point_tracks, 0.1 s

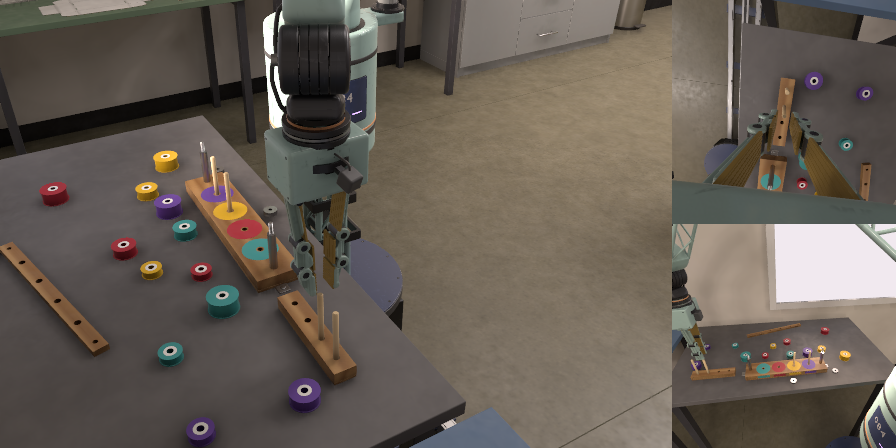R -25 77 995, 0 82 57, -88 28 -39, 26. Base. Camera 1574, -1 -83 -56
0: (317.2, 207.3, 0.927)
1: (332.1, 268.7, 1.004)
2: (305.4, 277.9, 0.986)
base: (0.000, 0.000, 0.000)

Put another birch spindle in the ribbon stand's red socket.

0: (316.4, 205.9, 0.929)
1: (331.6, 268.1, 1.004)
2: (304.9, 277.2, 0.986)
